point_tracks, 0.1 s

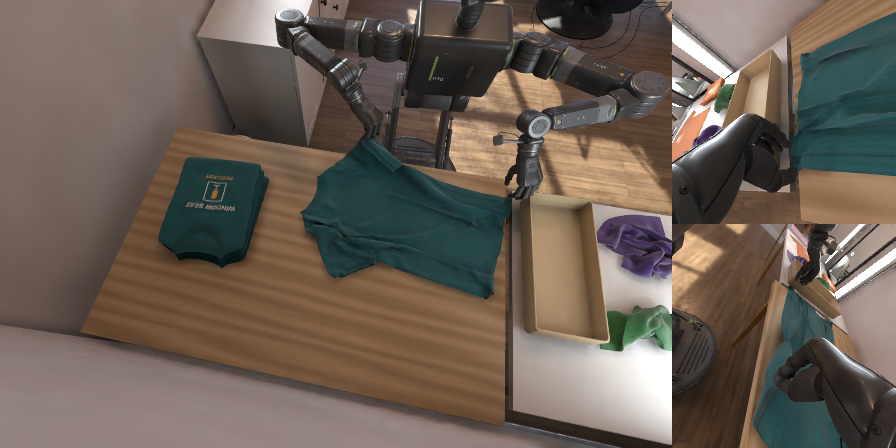R 113 -311 1169, -3 47 88, 87 45 -21, 0, tips 14 44 124, 22 49 125, 7 53 128, -13 47 122, -28 49 109. L 568 -115 1121, 1 38 93, -19 -91 37, 30, tips 15 -24 125, 21 -69 126, 4 -70 125, -12 -70 122, -27 -71 110. Base. Camera 1070, -1 -40 -92
0: (372.7, 104.2, 1.063)
1: (365.7, 130.4, 1.171)
2: (370.9, 132.7, 1.167)
3: (0.014, 0.044, 0.124)
4: (0.022, 0.049, 0.125)
5: (0.007, 0.053, 0.128)
6: (-0.013, 0.047, 0.122)
7: (-0.028, 0.049, 0.109)
10: (528.3, 168.4, 1.010)
11: (506.5, 181.0, 1.130)
12: (512.3, 194.4, 1.112)
13: (0.015, -0.024, 0.125)
14: (0.021, -0.069, 0.126)
15: (0.004, -0.070, 0.125)
16: (-0.012, -0.070, 0.122)
17: (-0.027, -0.071, 0.110)
base: (0.000, 0.000, 0.000)

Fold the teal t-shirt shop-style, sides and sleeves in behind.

0: (372.7, 104.1, 1.063)
1: (365.7, 130.3, 1.171)
2: (370.9, 132.7, 1.167)
3: (0.019, 0.079, 0.104)
4: (0.019, 0.029, 0.115)
5: (0.005, 0.039, 0.120)
7: (-0.028, 0.050, 0.109)
10: (529.4, 166.4, 1.004)
11: (506.7, 179.6, 1.124)
12: (514.3, 192.7, 1.106)
13: (0.015, -0.025, 0.125)
15: (0.004, -0.069, 0.125)
17: (-0.027, -0.072, 0.110)
